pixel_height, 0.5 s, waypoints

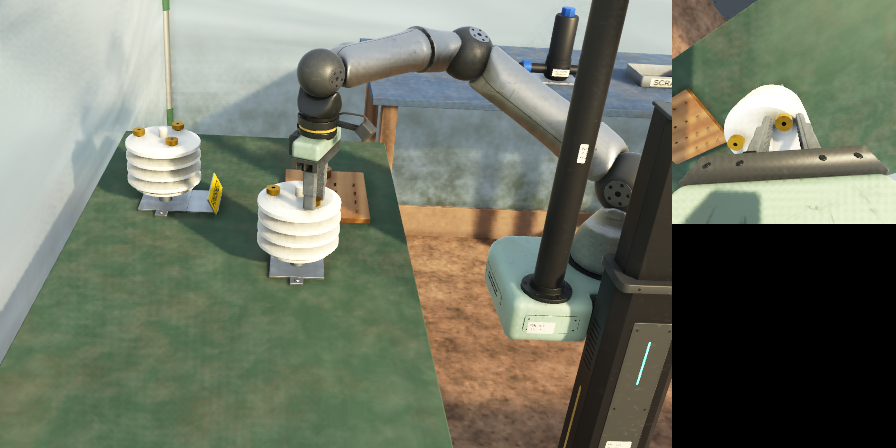R 1 612 1235, 0 100 0, -34 0 -94, 34. Base. Camera 774, 3 47 88, 100 -6 0

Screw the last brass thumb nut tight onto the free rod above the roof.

R313197162500589500466 B500500500
